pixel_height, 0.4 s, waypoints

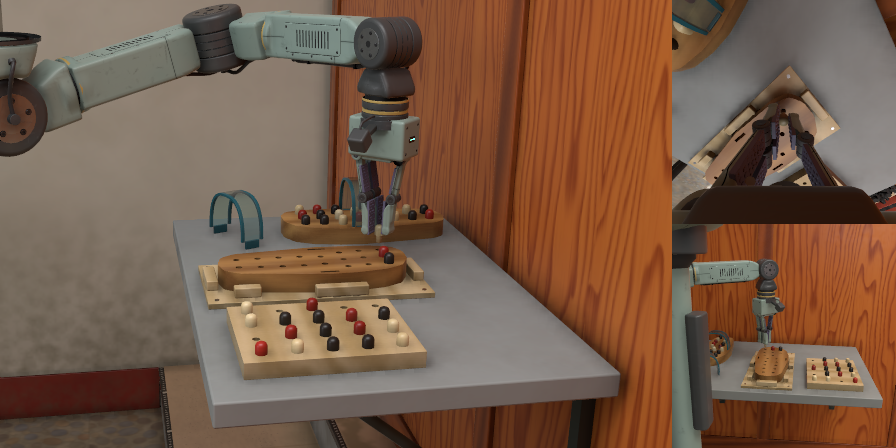R 73 388 1314, 0 100 0, 87 0 -49, 11. Camera 465, 1 29 96, 100 -3 0

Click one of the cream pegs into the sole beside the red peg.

R379225070500502500489
